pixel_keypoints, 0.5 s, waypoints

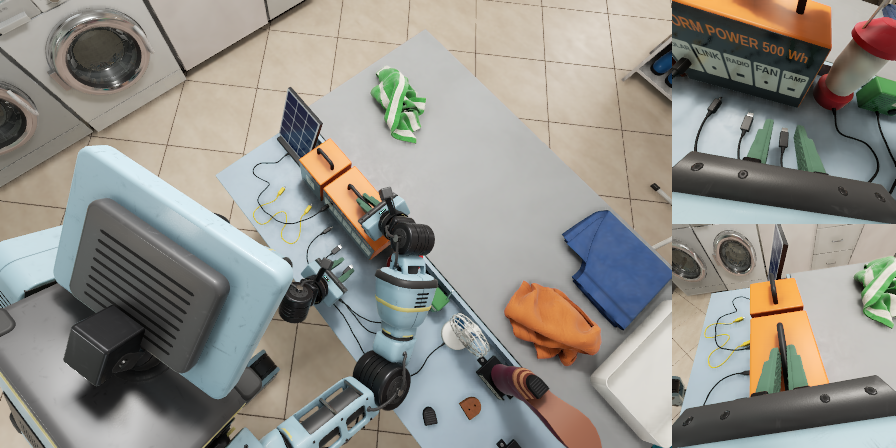R 72 -60 936, -43 -45 78, 78 -62 8, 10. L 23 118 994, 55 -29 78, 66 73 -20, 30. Base. Camera 1685, 2 -28 -96

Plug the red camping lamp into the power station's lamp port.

R552495511524469510530462510 L483592515513574513502554513 B500500500
